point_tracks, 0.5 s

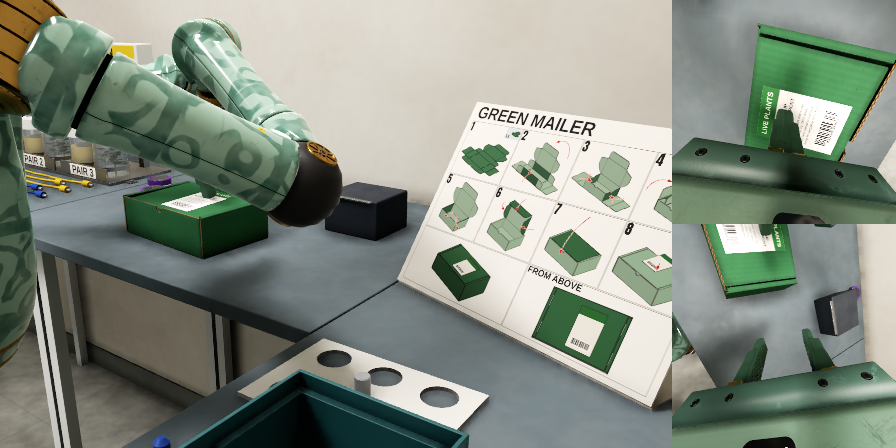R -135 -98 1035, 19 66 73, 56 -68 47, 50. L -237 -61 1217, 21 90 39, -64 43 -64, 0. Base. Camera 392, -1 -95 -30
0: (226.2, 100.1, 0.948)
1: (235.6, 175.1, 1.019)
2: (263.1, 146.6, 1.052)
10: (188.2, 128.0, 1.170)
11: (203.1, 191.9, 1.211)
12: (211.3, 187.7, 1.224)
base: (0.000, 0.000, 0.000)

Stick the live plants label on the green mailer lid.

0: (226.5, 100.3, 0.948)
1: (235.8, 175.3, 1.019)
2: (263.4, 146.8, 1.052)
10: (179.9, 125.4, 1.156)
11: (195.1, 190.3, 1.197)
12: (203.5, 186.0, 1.209)
